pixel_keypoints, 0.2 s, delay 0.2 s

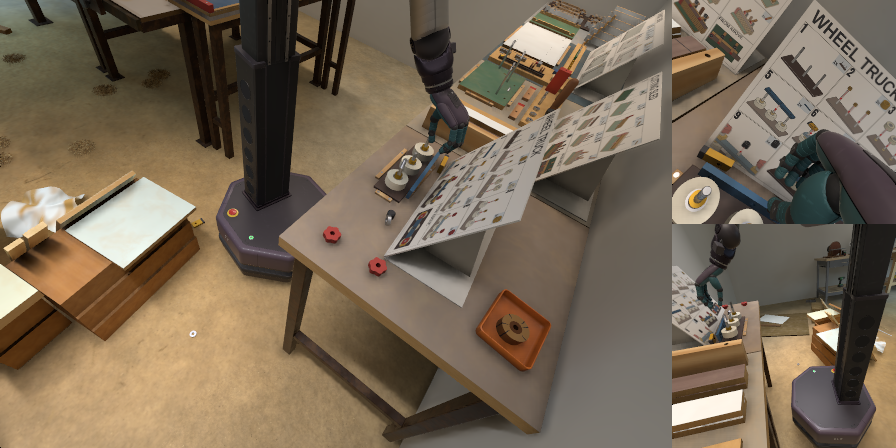R 258 -206 812, -17 60 78, 83 52 -22, 21, tips 15 29 125, 21 65 125, 4 64 125, -12 65 121, -28 67 109. Base. Camera 1412, 17 -60 -78

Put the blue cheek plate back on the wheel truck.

R621333562592386555608399554t500500500i500500500m500500500r500500500l500500500 B500500500
